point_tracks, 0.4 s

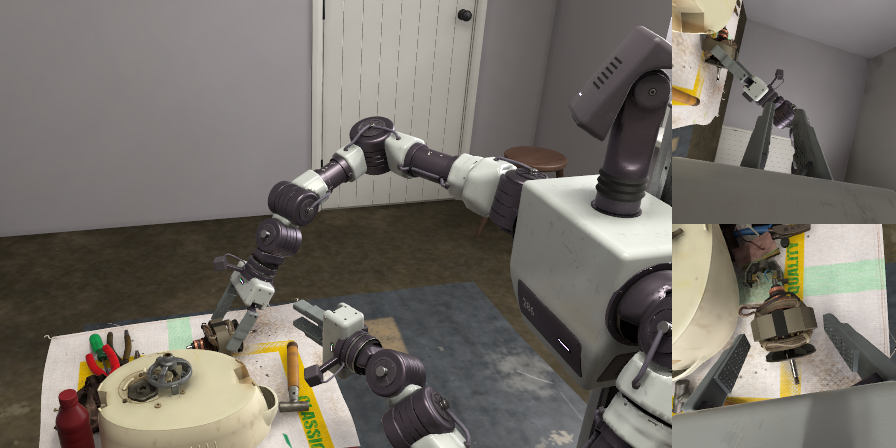R -229 220 1308, -50 85 16, -43 -41 81, 100. L -68 152 1091, -70 -33 64, 2 -90 -44, 24. Camera 828, 2 -90 -43
0: (252.5, 281.0, 1.288)
1: (233.3, 345.6, 1.259)
2: (216.6, 314.1, 1.356)
10: (344.8, 342.0, 1.014)
11: (295.7, 300.1, 1.081)
12: (295.9, 321.5, 1.101)

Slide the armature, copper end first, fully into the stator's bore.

0: (276.3, 240.0, 1.273)
1: (257.7, 304.5, 1.244)
2: (238.9, 275.7, 1.340)
10: (345.0, 342.0, 1.014)
11: (295.9, 300.0, 1.081)
12: (295.9, 321.4, 1.100)
